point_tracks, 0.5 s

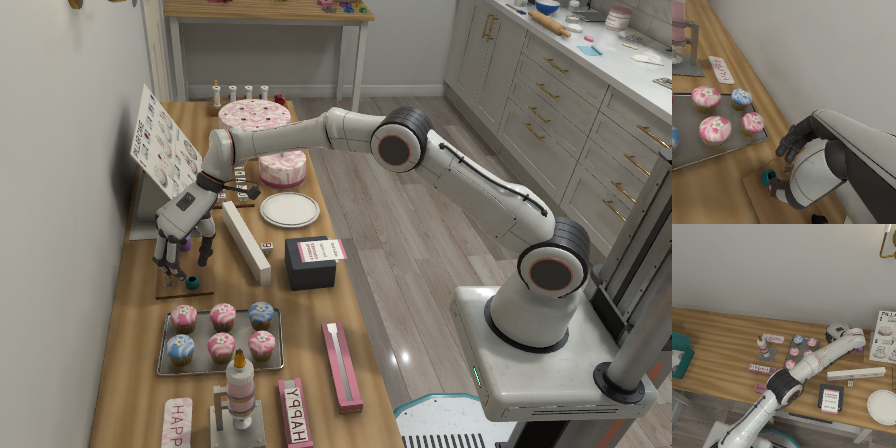R -341 96 1241, -8 80 59, -71 37 -60, 40, tips 22 36 177, 33 97 178, 8 97 178, -14 57 94, -30 55 85. Base. Camera 1734, 8 -79 -60
0: (185.2, 223.1, 1.170)
1: (200.6, 258.9, 1.259)
2: (178.3, 269.4, 1.223)
3: (0.022, 0.036, 0.177)
4: (0.033, 0.097, 0.178)
5: (0.008, 0.097, 0.178)
6: (-0.014, 0.057, 0.094)
7: (-0.030, 0.055, 0.085)
base: (0.000, 0.000, 0.000)

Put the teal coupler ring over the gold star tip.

0: (185.1, 224.9, 1.171)
1: (200.3, 260.2, 1.261)
2: (177.9, 270.8, 1.225)
4: (0.034, 0.097, 0.178)
7: (-0.030, 0.056, 0.085)
